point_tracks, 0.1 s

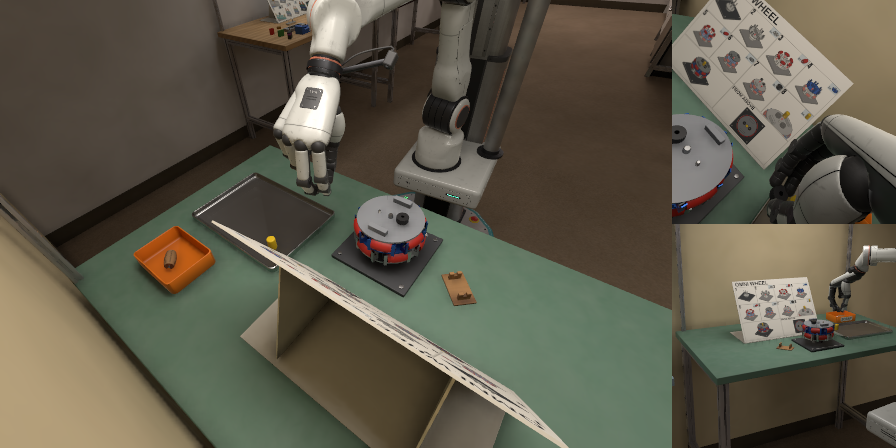R -24 -87 659, 5 71 71, -38 67 -64, 13, tips 21 50 176, 33 84 177, 9 85 178, -14 61 80, -31 59 72. Camera 555, -5 -71 -71
0: (318.5, 126.7, 0.574)
1: (326.6, 176.0, 0.669)
2: (320.1, 185.3, 0.648)
3: (0.021, 0.050, 0.176)
4: (0.033, 0.084, 0.177)
5: (0.009, 0.085, 0.178)
6: (-0.014, 0.061, 0.080)
7: (-0.031, 0.059, 0.072)

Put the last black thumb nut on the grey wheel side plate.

0: (345.3, 130.1, 0.559)
1: (348.8, 181.7, 0.650)
2: (345.9, 187.9, 0.637)
3: (0.022, 0.065, 0.172)
4: (0.032, 0.077, 0.175)
5: (0.009, 0.076, 0.174)
6: (-0.014, 0.062, 0.079)
7: (-0.030, 0.059, 0.072)
